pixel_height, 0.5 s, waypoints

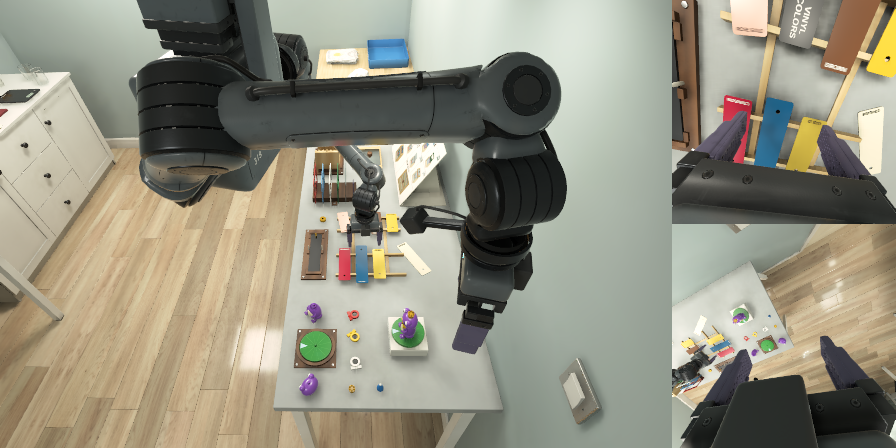R 154 449 269, 0 100 0, -28 0 -96, 94. L 54 1043 911, 0 100 1, 100 0 3, 94. Base. Camera 1109, -3 72 69, 100 5 0

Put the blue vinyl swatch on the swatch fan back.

R467307659 L361245066500506499500 B500500500
